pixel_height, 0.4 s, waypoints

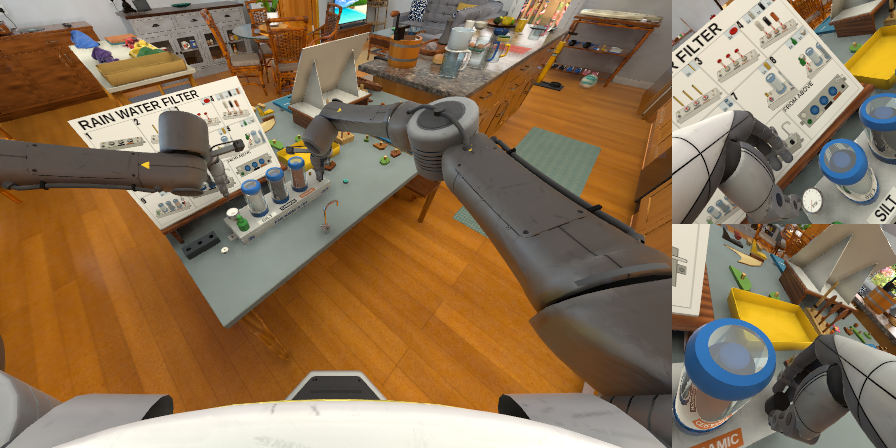R -60 518 670, 0 100 0, 0 0 100, 18, tips 16 32 134, 25 66 135, 6 66 135, -11 47 60. L -317 421 486, 0 100 0, 50 0 -87, 39, tips 14 -23 134, 26 -78 135, 6 -78 135, -11 -44 71. Base. Head 0 50. Camera 593, 0 77 64, 100 0 0

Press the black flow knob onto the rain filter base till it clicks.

R318175065500500500485t499512497i499495499m500493497r500499500 L223185172500500500499t500500500i499500500m500500500r500500499 B500500500
